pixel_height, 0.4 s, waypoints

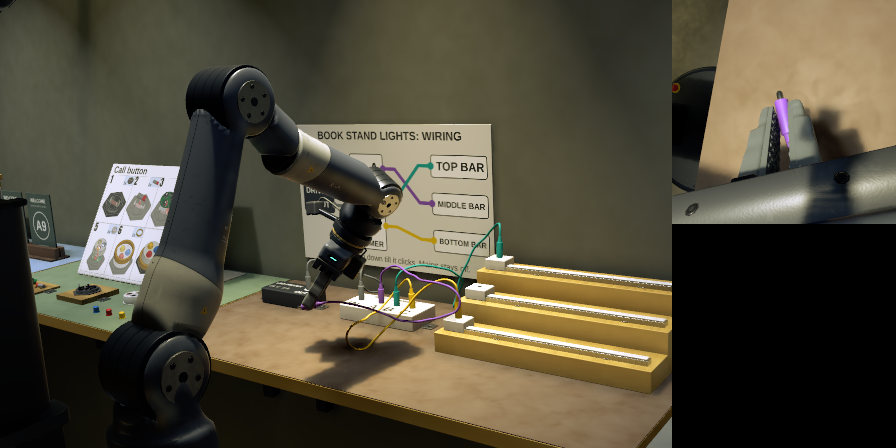R -70 406 1359, -54 83 14, 27 1 96, 10. Base. Camera 497, -1 20 98, 100 7 0

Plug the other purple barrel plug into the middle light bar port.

R340271136498457470490 B500500500
